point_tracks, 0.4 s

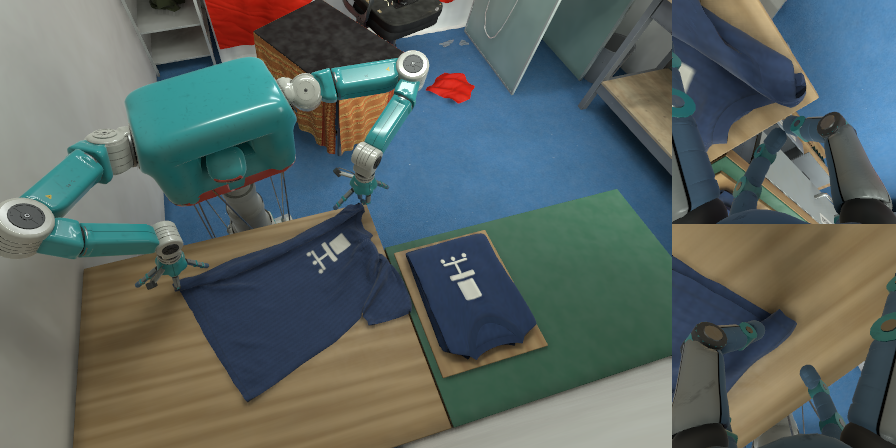R -482 156 1128, -24 56 79, -43 -79 43, 48, tips 0 -31 123, 97 0 108, 0 30 123, -94 0 110. L 85 -83 1259, -1 50 87, -43 -78 45, 1, tips 0 8 120, 96 0 109, 0 -6 120, -96 0 109. Base. Camera 1132, 0 -50 -86
0: (168.9, 255.7, 1.033)
1: (176.2, 285.3, 1.113)
2: (170.5, 265.9, 1.142)
3: (0.000, -0.031, 0.123)
4: (0.097, 0.000, 0.108)
5: (0.000, 0.030, 0.123)
6: (-0.094, 0.000, 0.110)
10: (363.3, 176.1, 1.155)
11: (359.0, 195.7, 1.263)
12: (362.0, 200.4, 1.254)
13: (0.000, 0.008, 0.120)
14: (0.096, 0.000, 0.109)
15: (0.000, -0.006, 0.120)
16: (-0.096, 0.000, 0.109)
base: (0.000, 0.000, 0.000)

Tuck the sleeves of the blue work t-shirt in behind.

0: (167.0, 256.4, 1.001)
1: (175.6, 286.0, 1.084)
2: (169.1, 266.1, 1.112)
4: (0.097, 0.000, 0.109)
5: (0.000, 0.031, 0.123)
6: (-0.097, 0.000, 0.108)
10: (366.4, 175.0, 1.130)
11: (360.6, 194.8, 1.239)
12: (366.1, 200.5, 1.228)
13: (0.000, 0.012, 0.122)
15: (0.000, -0.011, 0.122)
base: (0.000, 0.000, 0.001)
